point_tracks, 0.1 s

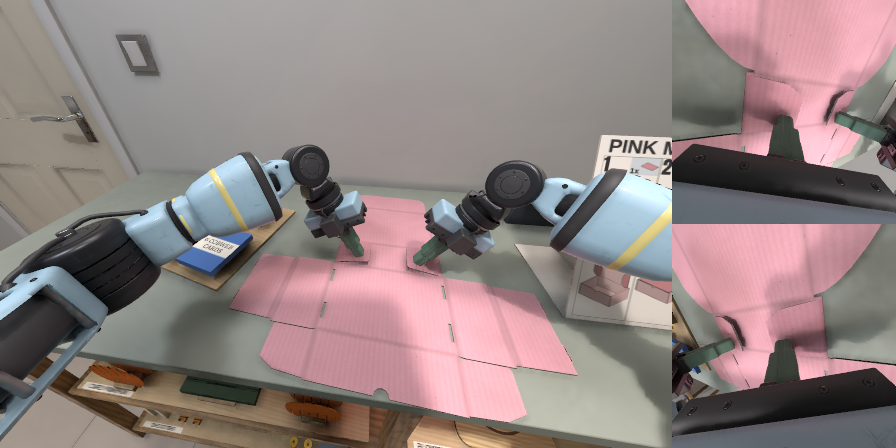R 173 70 496, -49 63 61, 85 51 16, 0. L 46 55 516, 49 75 44, 85 -29 -44, 0. Base. Camera 380, 0 -80 -60
0: (467.7, 220.1, 0.423)
1: (415.7, 254.9, 0.494)
2: (423.4, 259.6, 0.498)
10: (328.5, 204.7, 0.462)
11: (360.8, 247.9, 0.511)
12: (352.5, 250.2, 0.520)
base: (0.000, 0.000, 0.000)

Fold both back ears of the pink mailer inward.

0: (466.2, 222.1, 0.426)
1: (414.6, 256.2, 0.498)
2: (422.4, 261.0, 0.501)
10: (329.1, 207.2, 0.466)
11: (361.2, 249.8, 0.515)
12: (352.9, 252.0, 0.524)
